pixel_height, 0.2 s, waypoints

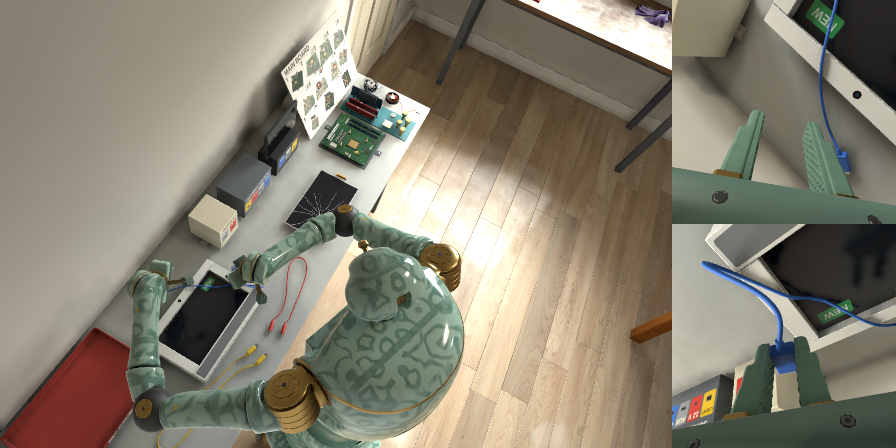R -77 1396 611, -28 91 31, -74 0 -67, 19. L -274 1381 581, 5 85 52, -6 52 -85, 35. Base. Camera 1525, 13 86 50, 99 -15 0

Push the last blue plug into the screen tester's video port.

R238273128500500500481 L149284121482476500500 B500500500
